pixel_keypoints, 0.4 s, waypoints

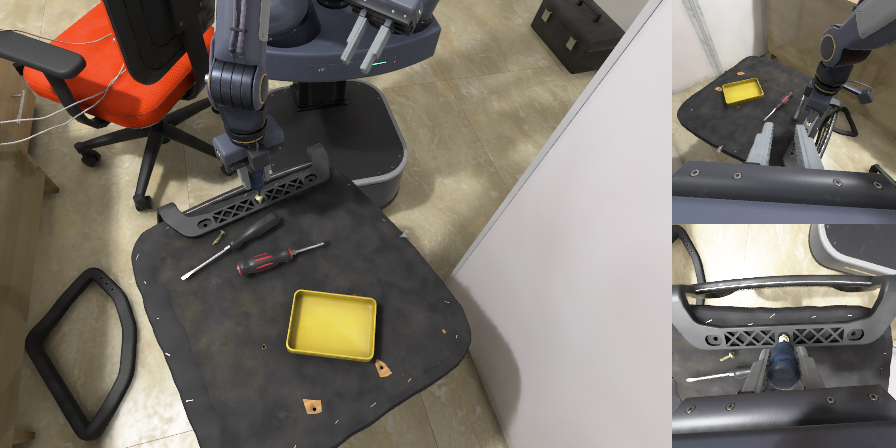R -154 -89 790, -6 52 86, 84 -44 32, 30. L 35 -269 674, -47 88 12, -84 -48 23, 26. Camera 1275, 6 -51 -86

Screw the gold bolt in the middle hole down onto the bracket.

R411363497415430506425427490 L555153500508247500532263500
